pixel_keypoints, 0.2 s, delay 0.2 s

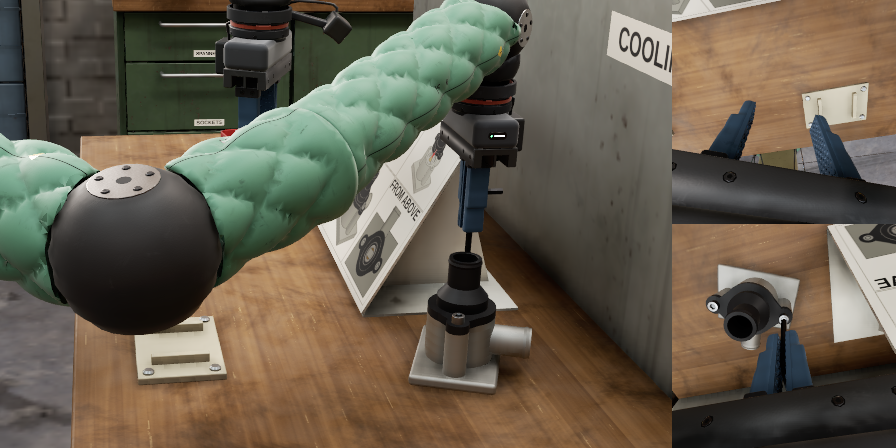R 144 -6 1179, -4 94 34, -21 -34 92, 6. L -87 -90 1230, -4 94 34, -20 33 -92, 56. Base. Camera 543, 4 -94 -34

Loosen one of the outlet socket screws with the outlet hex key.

R643327499631494502636486497 L424217500413391500431364500 B500500500
